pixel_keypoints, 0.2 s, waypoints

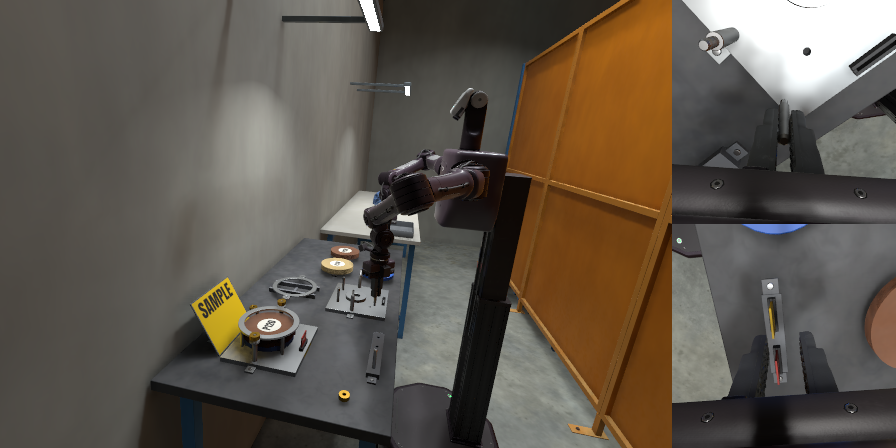R 235 61 1671, -7 96 25, -98 -12 17, 25. L 141 244 1192, -7 97 25, 83 -8 55, 9. Base. Camera 624, 7 -96 -25

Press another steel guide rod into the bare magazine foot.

R549482500 L542546543541591540536592545 B500500500
